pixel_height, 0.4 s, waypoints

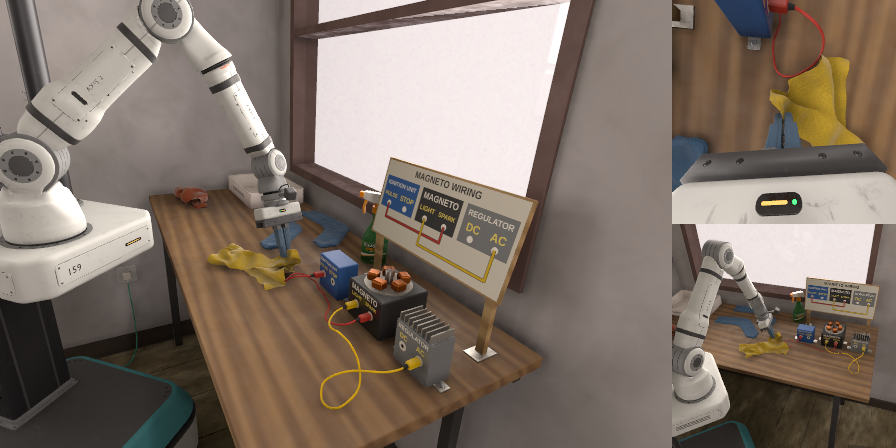R -110 412 888, 22 94 -26, -77 0 -64, 2. Base. Camera 449, 2 35 94, 100 -5 0

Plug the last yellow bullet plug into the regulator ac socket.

R263241053500500500499
